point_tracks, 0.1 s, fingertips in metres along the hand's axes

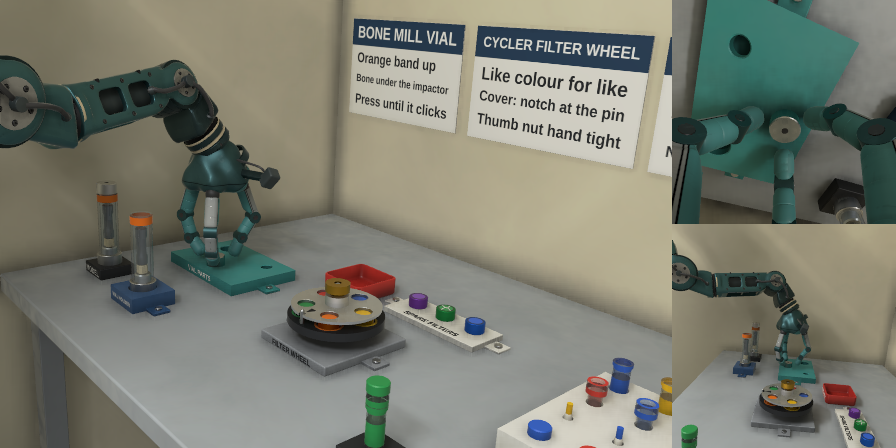R -175 37 1056, -5 96 28, -85 10 -52, 39, tips 0 -28 152, 24 14 152, -24 14 152. Camera 1230, 5 -96 -28
0: (215.6, 167.5, 1.022)
1: (233.6, 245.7, 1.071)
2: (195.7, 250.5, 1.040)
3 thumb: (0.000, -0.028, 0.152)
4 index: (0.024, 0.014, 0.152)
5 middle: (-0.024, 0.014, 0.152)

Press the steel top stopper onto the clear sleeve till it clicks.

0: (215.0, 171.0, 1.023)
1: (233.5, 248.9, 1.072)
2: (195.3, 254.0, 1.041)
3 thumb: (0.000, -0.029, 0.152)
